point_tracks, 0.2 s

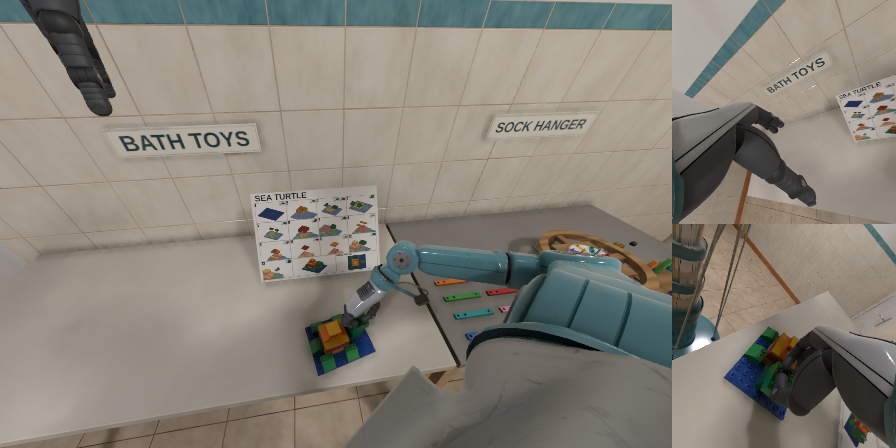R 61 259 588, 0 78 62, -93 22 -28, 3, tips 17 34 106, 18 59 108, 6 44 67. L -246 -135 231, 0 79 62, 63 48 -61, 96, tips 15 12 123, 21 -106 124, 4 -106 125. Base. Camera 634, 0 -79 -62
0: (361.5, 294.7, 0.514)
1: (362.2, 320.0, 0.591)
2: (354.2, 323.0, 0.585)
3: (0.017, 0.034, 0.106)
4: (0.018, 0.059, 0.108)
5: (0.006, 0.044, 0.067)
10: (-15.3, -104.0, 0.157)
11: (95.7, 100.0, 0.196)
12: (97.6, 86.1, 0.267)
13: (0.015, 0.012, 0.123)
14: (0.021, -0.106, 0.124)
15: (0.004, -0.106, 0.125)
base: (0.000, 0.000, 0.000)

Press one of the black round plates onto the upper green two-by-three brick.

0: (361.8, 295.1, 0.514)
1: (362.0, 320.4, 0.592)
2: (354.9, 323.1, 0.586)
3: (0.017, 0.035, 0.105)
4: (0.018, 0.057, 0.107)
5: (0.006, 0.044, 0.068)
10: (-15.5, -104.2, 0.157)
11: (95.6, 99.9, 0.196)
12: (97.5, 86.0, 0.267)
